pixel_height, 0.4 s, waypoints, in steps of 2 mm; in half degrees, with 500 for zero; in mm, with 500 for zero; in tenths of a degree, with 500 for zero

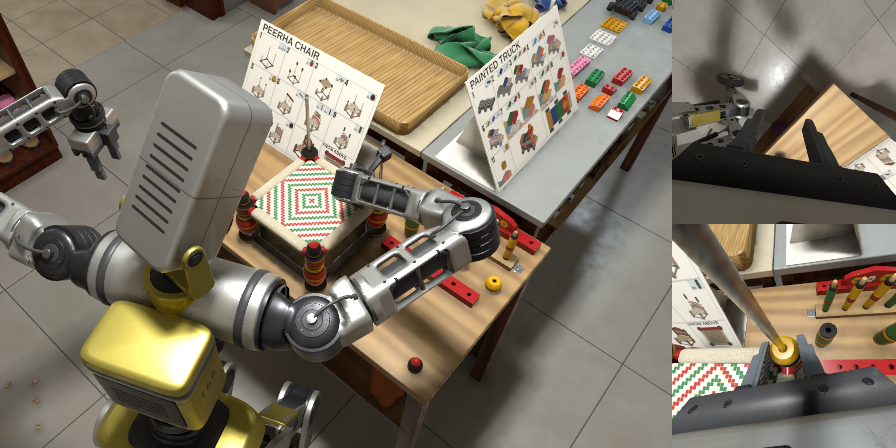R 102 1024 914, 36 72 59, 86 0 -52, 36. L -501 957 928, 0 100 0, 27 0 96, 54. Base. Camera 1899, 0 78 62, 100 0 0

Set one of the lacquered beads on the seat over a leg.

R378189438500500500512 L107163471500500500500 B500500500
